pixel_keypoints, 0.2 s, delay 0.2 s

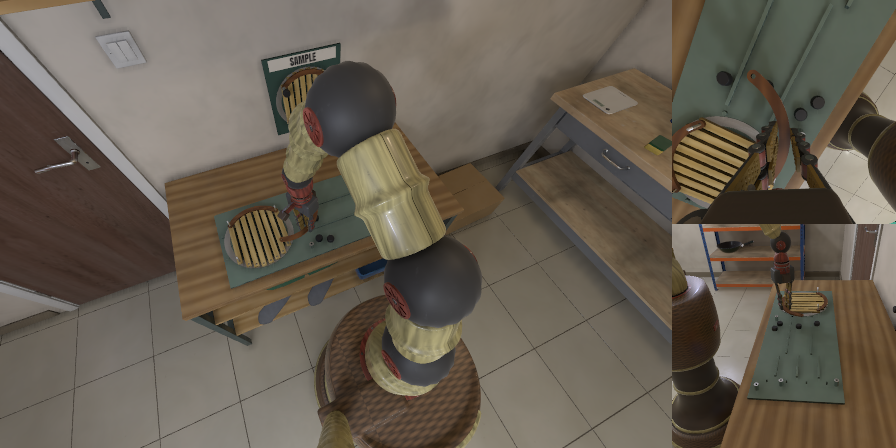R -102 4 972, 0 50 87, 80 52 -30, 19. Camera 938, 0 -51 -86

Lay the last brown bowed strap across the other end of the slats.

R443494468447517471451526471
